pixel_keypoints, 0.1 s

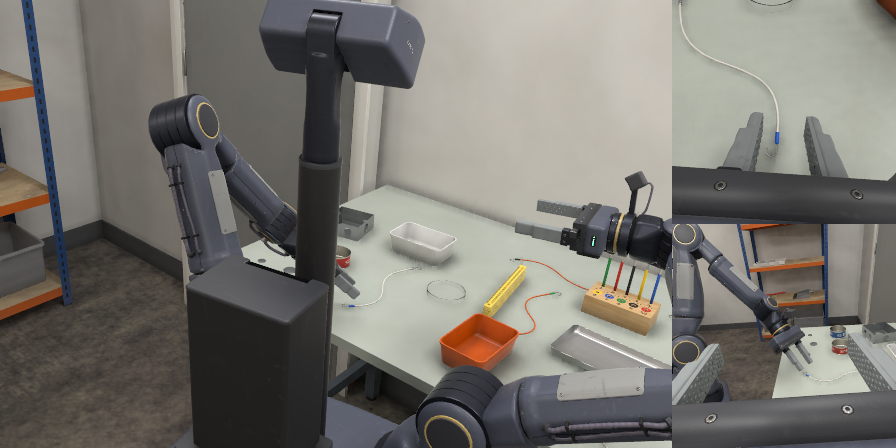R 329 -13 1094, -85 -20 49, 53 -30 79, 110. L 32 134 1406, 66 62 43, 19 42 -89, 36. Base. Camera 768, 5 -90 -42

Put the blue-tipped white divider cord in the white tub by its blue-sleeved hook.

R771510500684505500707471500 L478551505518610505512591504 B500500500
